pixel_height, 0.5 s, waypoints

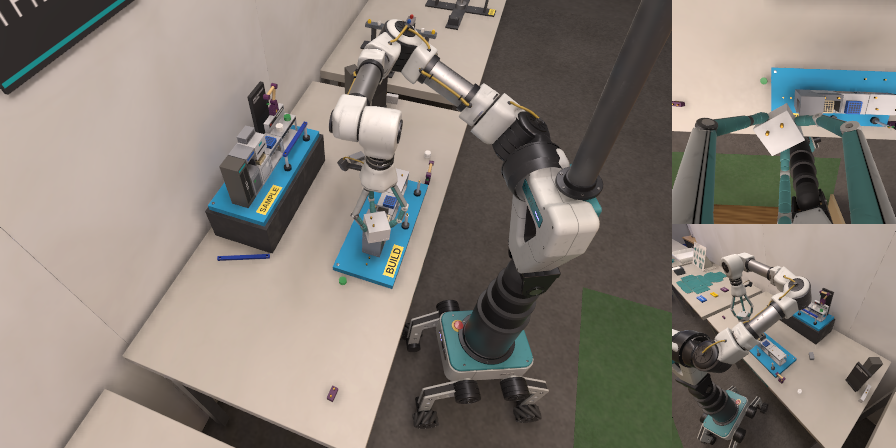R 71 856 653, 0 100 -2, 76 1 65, 49, tips 0 -33 199, 20 13 198, -31 20 199. Base. Camera 1084, -2 80 60, 100 3 0

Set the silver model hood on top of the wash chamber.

R383182235500565498486t500518496i484492495m523482493 B500500500
